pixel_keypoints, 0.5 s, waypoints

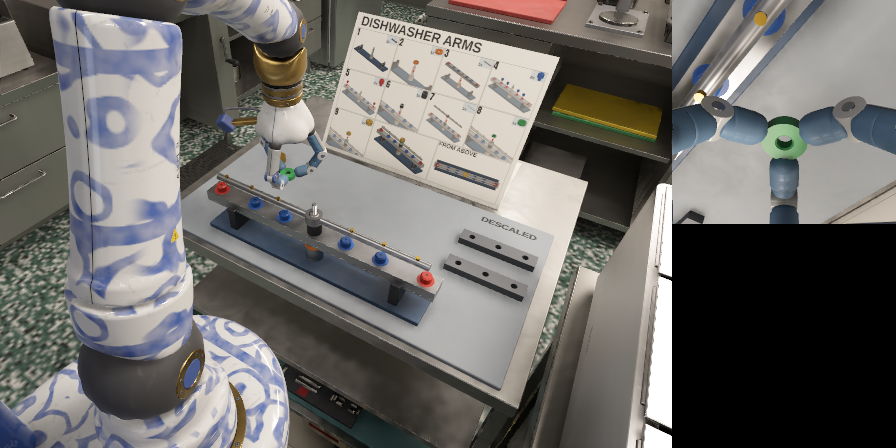R -82 -81 780, -2 72 69, 33 -65 69, 21, tips 0 -19 131, 16 9 131, -16 9 131. Base. Camera 598, 3 -73 -68

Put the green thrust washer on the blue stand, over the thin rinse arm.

R480349380476457398484444386t500501499i497498498m503498498 B500500500
